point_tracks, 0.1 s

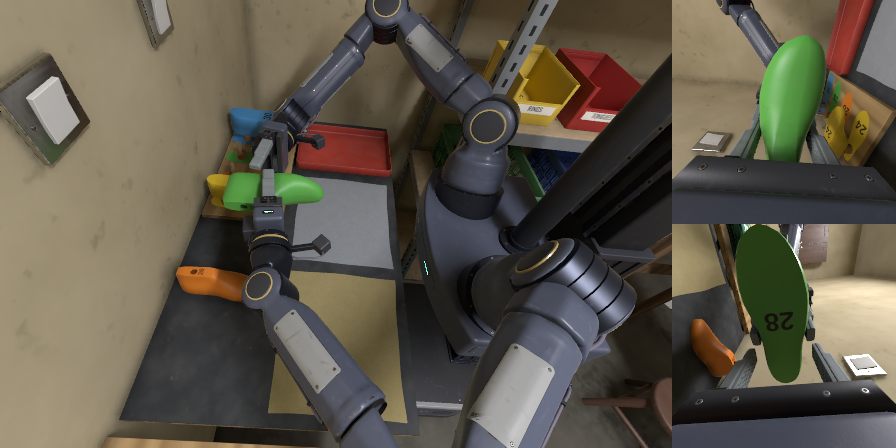R -152 -87 618, -20 76 -62, 10 -61 -79, 74. L -128 -69 606, -14 -79 60, -10 61 79, 58. Base. Camera 1414, 10 -62 -78
0: (277.1, 142.1, 0.692)
1: (260.1, 195.0, 0.655)
2: (255.4, 160.4, 0.581)
10: (269.5, 238.1, 0.534)
11: (269.9, 200.7, 0.637)
12: (267.3, 172.3, 0.575)
base: (0.000, 0.000, 0.000)

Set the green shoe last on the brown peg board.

0: (274.5, 147.7, 0.680)
1: (256.9, 202.1, 0.643)
2: (251.8, 167.9, 0.569)
10: (269.5, 237.9, 0.534)
11: (269.7, 198.8, 0.632)
12: (267.5, 174.0, 0.579)
